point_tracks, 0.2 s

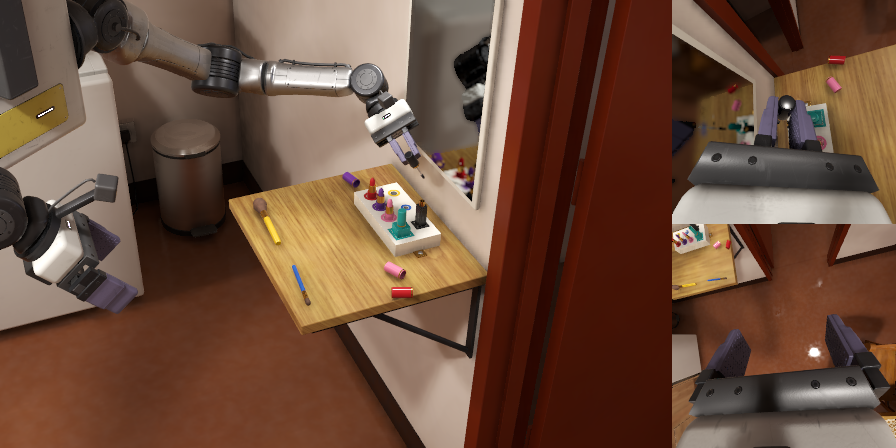R -276 57 1109, 61 44 66, 37 58 -73, 94. L 149 -141 1843, 46 86 -21, -85 49 16, 17. Base. Camera 2016, 1 -81 -58
0: (28.7, 227.3, 1.030)
1: (101.7, 242.2, 1.151)
2: (119.7, 299.3, 1.068)
10: (380.4, 104.6, 1.869)
11: (400.2, 158.4, 1.846)
12: (416.0, 149.2, 1.840)
base: (0.000, 0.000, 0.000)

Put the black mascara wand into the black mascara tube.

0: (28.8, 227.3, 1.030)
1: (101.8, 242.2, 1.150)
2: (119.9, 299.3, 1.068)
10: (386.6, 106.7, 1.891)
11: (410.1, 156.3, 1.856)
12: (423.8, 149.2, 1.864)
